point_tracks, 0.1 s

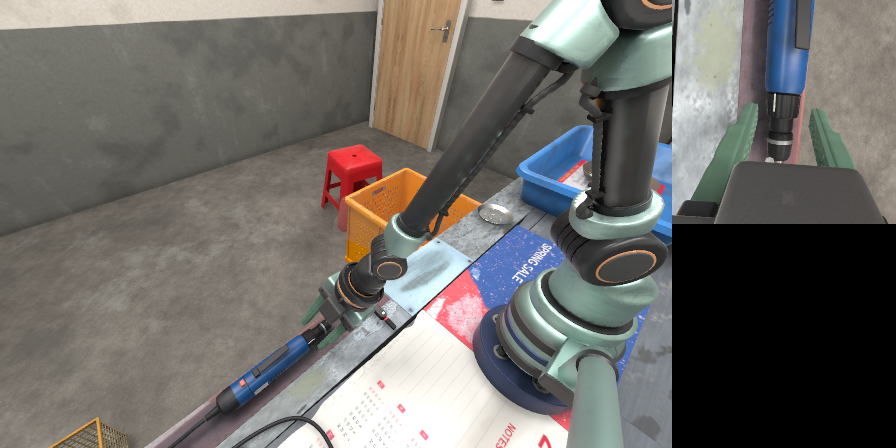R -37 195 498, -45 65 61, -61 -72 33, 41. Camera 1256, 0 -76 -65
0: (346.1, 297.8, 0.425)
1: (324.9, 344.5, 0.488)
2: (305.2, 316.0, 0.508)

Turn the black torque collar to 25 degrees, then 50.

0: (340.8, 302.7, 0.436)
1: (319.6, 346.1, 0.500)
2: (302.6, 321.3, 0.518)
